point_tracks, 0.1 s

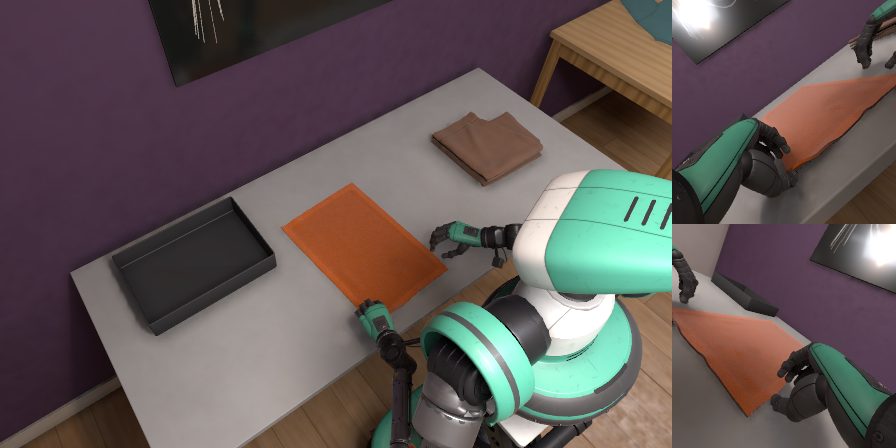R 307 80 1488, -48 49 73, -80 -58 -13, 26, tips 15 26 124, 21 67 126, 4 68 125, -13 68 121, -27 70 109. L 110 255 1364, -8 21 98, 36 92 -17, 26, tips 15 -26 125, 21 -67 125, 4 -67 125, -13 -68 122, -28 -70 109. Base. Camera 1279, 0 -60 -80
0: (465.6, 230.4, 1.400)
1: (444.7, 254.5, 1.491)
2: (432.6, 245.5, 1.485)
3: (0.015, 0.026, 0.124)
4: (0.021, 0.067, 0.126)
5: (0.004, 0.068, 0.125)
6: (-0.013, 0.068, 0.121)
7: (-0.027, 0.070, 0.109)
10: (383.1, 315.6, 1.247)
11: (378.7, 324.8, 1.360)
12: (372.4, 308.6, 1.368)
13: (0.015, -0.026, 0.125)
14: (0.021, -0.067, 0.125)
15: (0.004, -0.067, 0.125)
16: (-0.013, -0.068, 0.122)
17: (-0.028, -0.070, 0.109)
base: (0.000, 0.000, 0.000)

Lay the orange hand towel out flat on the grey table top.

0: (464.9, 229.8, 1.392)
1: (445.4, 254.4, 1.483)
2: (433.1, 245.2, 1.480)
4: (0.021, 0.068, 0.125)
10: (382.3, 312.7, 1.248)
11: (379.1, 324.6, 1.359)
12: (372.3, 308.6, 1.369)
13: (0.015, -0.026, 0.124)
